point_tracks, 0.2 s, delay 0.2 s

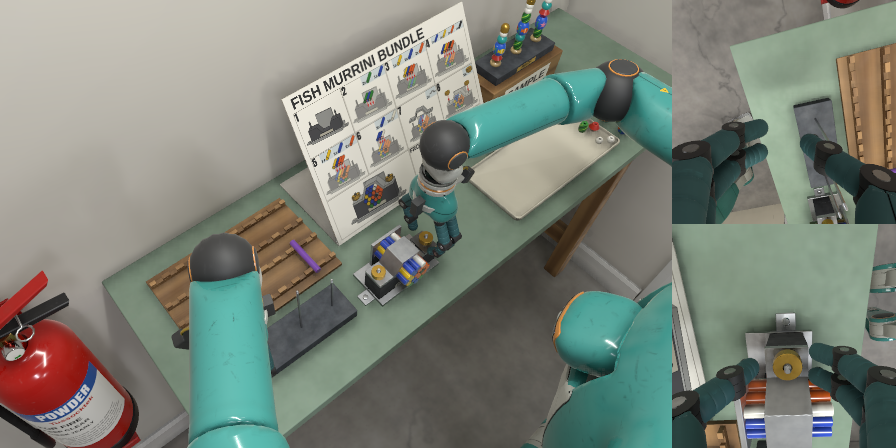R 158 19 1033, 1 57 82, 64 63 -44, 42, tips 0 -30 145, 12 29 147, -12 29 146. L -115 178 805, 1 57 82, -38 -76 53, 27, tips 0 22 145, 12 -22 147, -12 -21 147. Base. Camera 933, 0 -57 -82
0: (433.1, 192.5, 0.934)
1: (411.9, 222.7, 1.047)
2: (436.6, 245.0, 1.020)
3: (0.000, -0.030, 0.145)
4: (0.012, 0.029, 0.147)
5: (-0.012, 0.029, 0.146)
10: (239.0, 313.6, 0.706)
11: (246.5, 337.2, 0.817)
12: (256.8, 366.9, 0.793)
13: (0.000, 0.022, 0.145)
14: (0.012, -0.022, 0.147)
15: (-0.012, -0.021, 0.147)
base: (0.000, 0.000, 0.000)

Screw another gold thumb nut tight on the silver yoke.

0: (432.6, 192.4, 0.934)
1: (411.8, 227.0, 1.041)
2: (435.6, 240.0, 1.025)
3: (0.000, -0.023, 0.145)
4: (0.012, 0.021, 0.147)
5: (-0.012, 0.021, 0.146)
10: (239.4, 313.2, 0.706)
11: (246.9, 336.7, 0.818)
12: (257.3, 366.6, 0.793)
13: (0.000, 0.023, 0.145)
14: (0.012, -0.021, 0.147)
